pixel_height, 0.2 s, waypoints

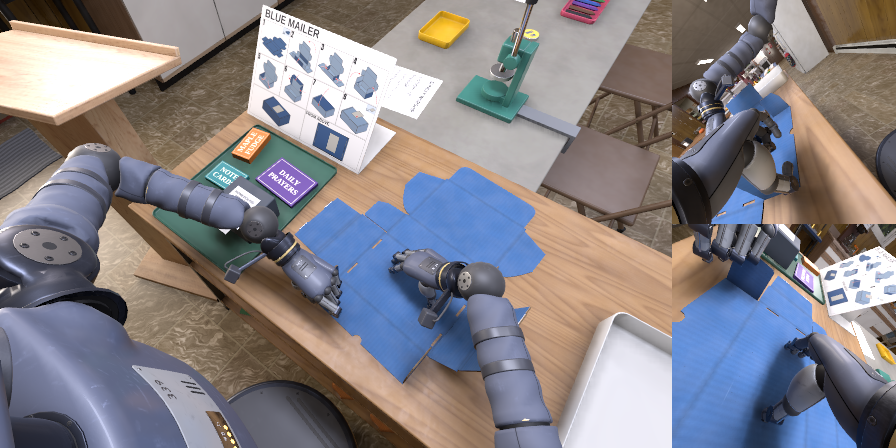R 137 778 317, 0 100 3, -64 -2 77, 96, tips 15 -9 123, 21 106 124, 4 107 125, -13 107 121, -28 104 102. L -54 751 261, 27 94 -22, -73 34 59, 25, tips 16 -19 106, 16 -75 107, 6 -43 74, -10 -40 66, -22 -39 60. Base. Camera 794, -4 85 53, 100 4 0

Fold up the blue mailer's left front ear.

R412289006498500500490t499501500i500500500m501489503r500500500l499500500 L328303045500500500499t500500500i500500500m500500500r500500501l501500500 B500500500
